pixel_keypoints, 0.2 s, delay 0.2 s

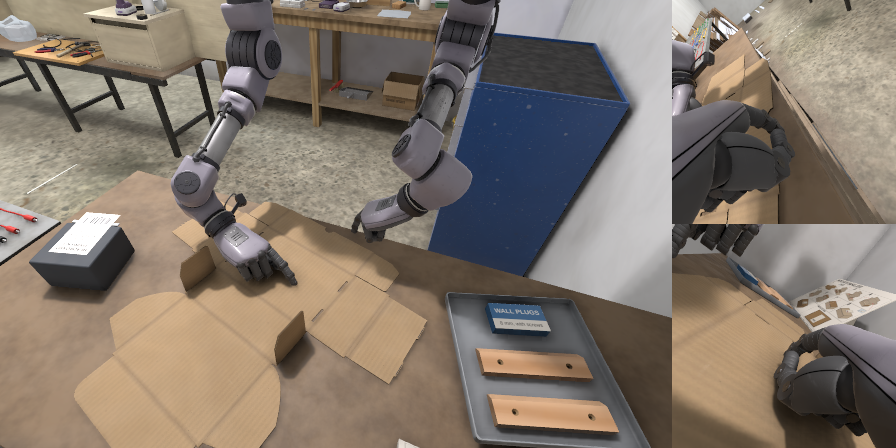R -138 115 717, 31 83 46, 72 11 -69, 0, tips 32 79 92, 26 110 121, 5 40 64, -11 37 59, -27 36 54. L 97 34 744, 4 74 68, 93 22 -29, 0, tips 32 -78 95, 26 -110 121, 5 -40 64, -11 -38 59, -27 -36 54. Base. Camera 561, 1 -73 -69

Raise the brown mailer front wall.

R411513518430580520436583521t500492508i497469505m500500500r500500500l500500500 L545460506546526505537523505t500500500i500500500m500501500r501501500l500500500 B500500500
